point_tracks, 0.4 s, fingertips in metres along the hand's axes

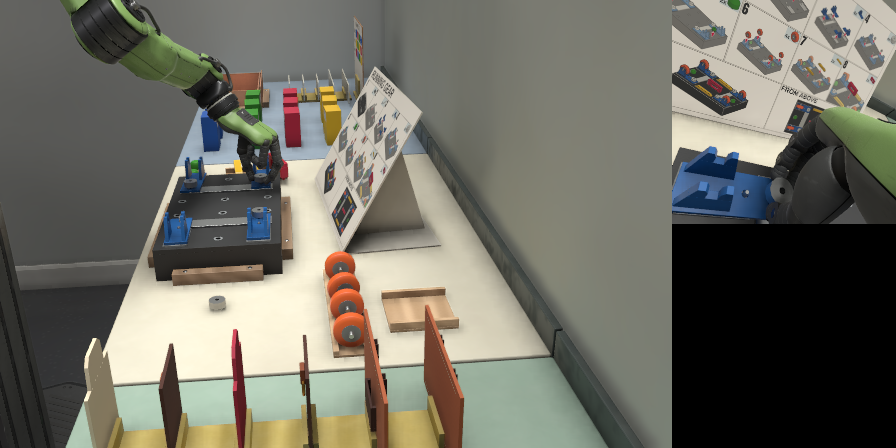R -148 -96 1457, 3 92 40, 95 10 -30, 18, tips 14 28 124, 24 62 125, 6 61 125, -10 43 56. Base. Camera 566, -3 -92 -39
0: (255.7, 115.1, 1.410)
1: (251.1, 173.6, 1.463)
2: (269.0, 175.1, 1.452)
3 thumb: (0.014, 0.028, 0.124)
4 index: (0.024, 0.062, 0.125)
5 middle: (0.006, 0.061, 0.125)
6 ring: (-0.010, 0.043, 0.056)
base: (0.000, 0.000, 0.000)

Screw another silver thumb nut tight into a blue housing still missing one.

0: (255.8, 115.8, 1.410)
1: (255.1, 174.5, 1.462)
2: (265.5, 175.7, 1.453)
3 thumb: (0.016, 0.038, 0.122)
4 index: (0.023, 0.059, 0.124)
5 middle: (0.006, 0.056, 0.123)
6 ring: (-0.010, 0.043, 0.057)
